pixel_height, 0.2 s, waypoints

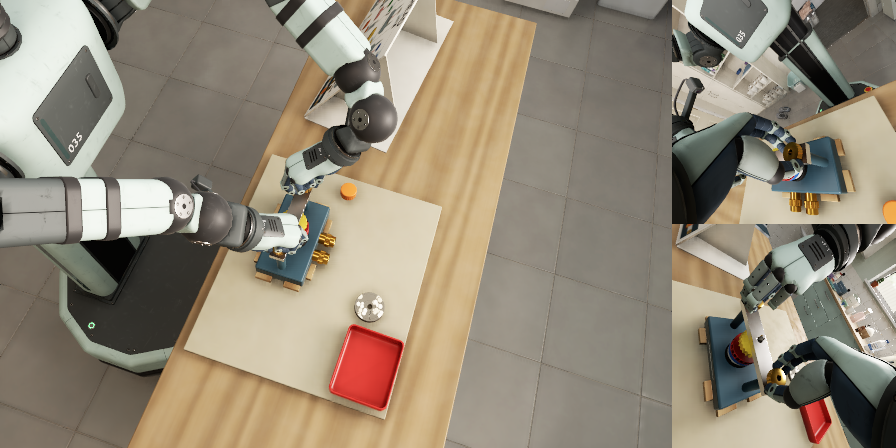R -50 806 346, -1 100 1, 96 1 29, 19, tips 12 23 104, 20 53 105, 5 55 105, -9 36 47. L -10 806 461, -1 100 -1, 97 1 23, 19, tips 12 -23 104, 21 -55 106, 4 -54 105, -9 -36 47. Base. Camera 936, 5 90 43, 100 -5 0

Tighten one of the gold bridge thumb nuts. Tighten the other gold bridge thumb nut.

R278244130500552499485t501521493i498489496m499488495r500500500 L304183130500551499485t502479493i497514496m500509496r500500500 B500500500
